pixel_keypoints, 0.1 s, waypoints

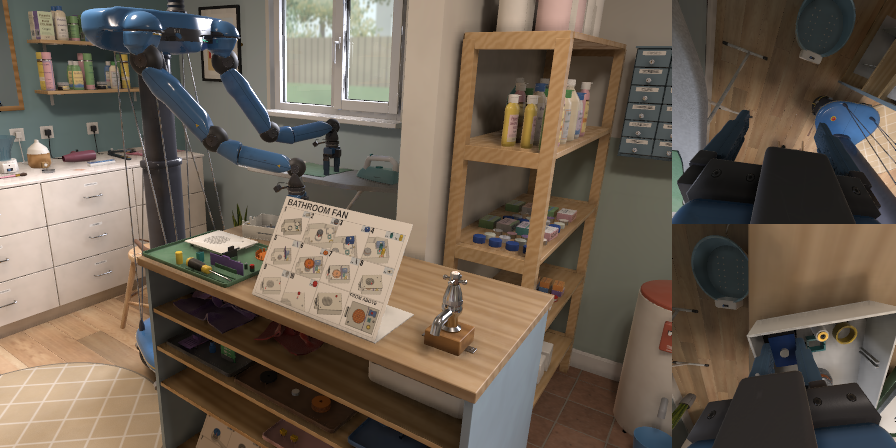R -154 0 1992, -1 95 30, -32 28 -91, 33. L -22 -265 2562, -2 95 30, -47 26 -84, 94. Base. Camera 639, 2 -95 -30

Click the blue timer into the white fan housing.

R460454500463496503456502498 L495385500 B500500500
